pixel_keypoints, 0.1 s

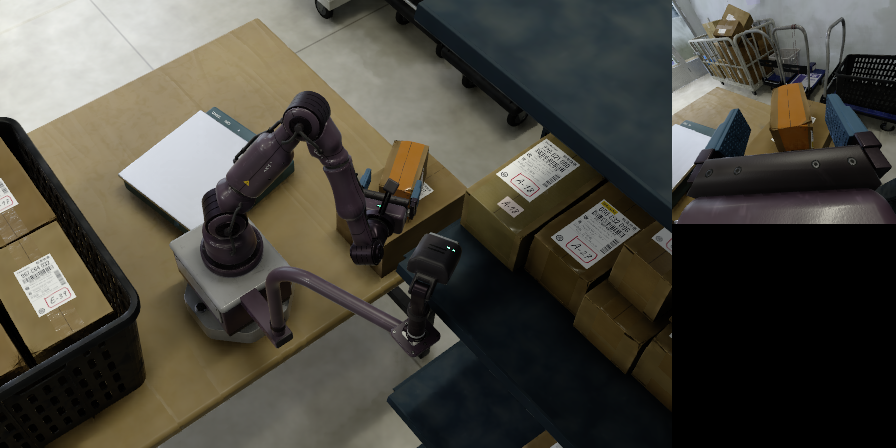R 113 -79 1786, 30 -73 61, 95 24 -19, 94. Camera 1693, -2 -58 -81

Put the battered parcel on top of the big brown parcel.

R537506491527430491581449491
